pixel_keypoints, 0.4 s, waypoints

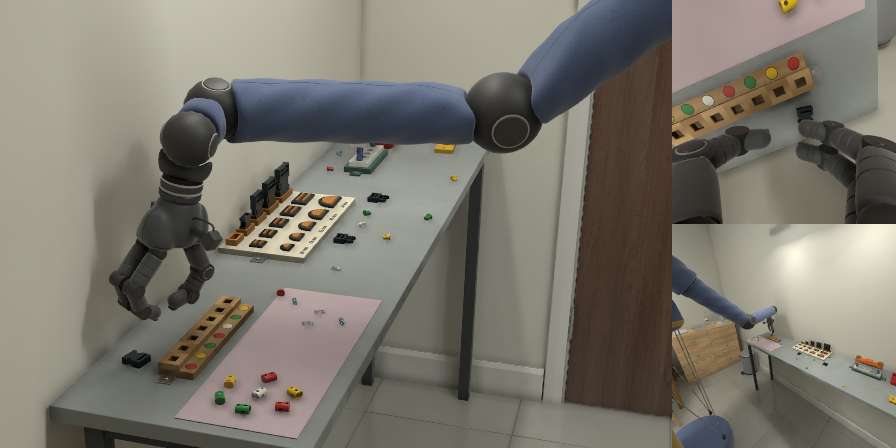R -256 125 1531, -21 92 34, -66 12 -74, 30, tips 0 -27 159, 15 25 160, -15 25 160. Base. Camera 722, 1 -94 -35

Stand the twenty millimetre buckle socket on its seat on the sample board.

R297540481309644487284664481t500499500i500500500m500500500 B500500500
